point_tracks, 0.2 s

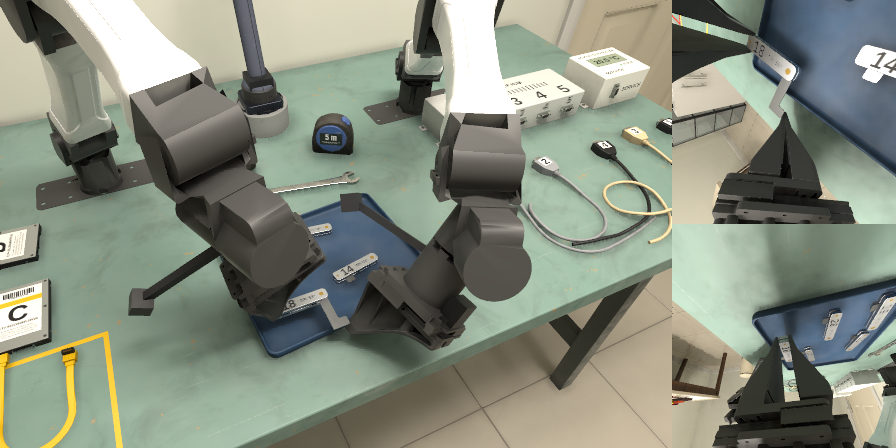R -78 100 557, 37 51 77, -44 -63 64, 14. L 21 118 558, -53 80 30, 58 8 81, 0. Camera 1363, 1 -71 -71
0: (209.6, 262.1, 0.464)
1: (273.9, 319.3, 0.546)
2: (263.9, 297.7, 0.567)
10: (411.7, 243.5, 0.522)
11: (357.7, 322.6, 0.566)
12: (348.3, 324.1, 0.550)

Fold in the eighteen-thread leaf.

0: (209.3, 261.3, 0.464)
1: (272.0, 315.2, 0.549)
2: (264.9, 300.0, 0.564)
10: (403.5, 253.2, 0.519)
11: (343.7, 329.6, 0.561)
12: (334.5, 330.8, 0.544)
